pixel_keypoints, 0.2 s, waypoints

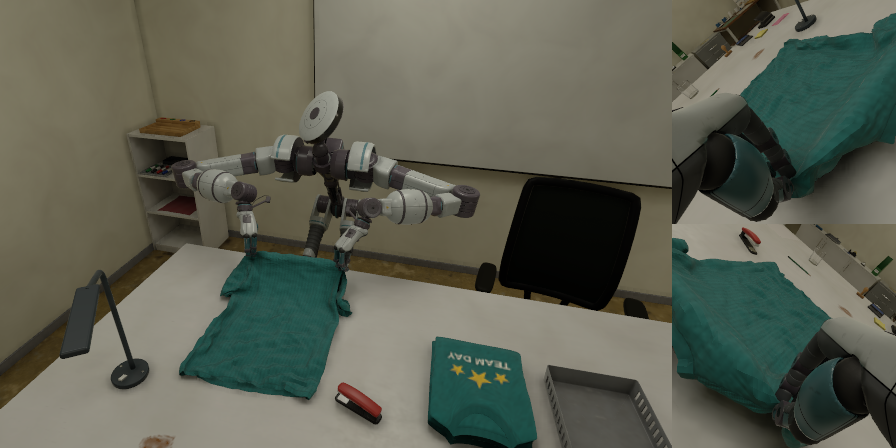R -349 115 1695, 0 90 43, 14 42 -89, 0, tips 22 53 151, 27 72 155, 6 65 153. L 32 167 1609, -5 90 43, 61 -32 72, 0, tips 21 -56 150, 29 -71 155, 6 -61 152. Base. Camera 1051, 1 -87 -49

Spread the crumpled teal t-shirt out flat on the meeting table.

R418500519420535523420538524t503526488i502477491m501492496 L510520521510555524507559525t504478490i499523490m500505497 B500500500
